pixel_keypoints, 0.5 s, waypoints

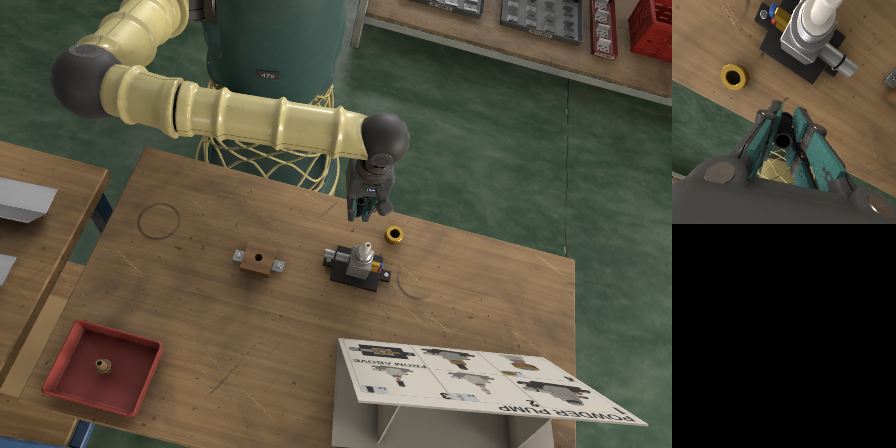R 46 -35 1021, -13 44 89, -99 -2 -13, 16. Base. Camera 964, 14 -45 -88

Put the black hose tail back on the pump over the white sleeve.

R548452380538501392528500394 B500500500
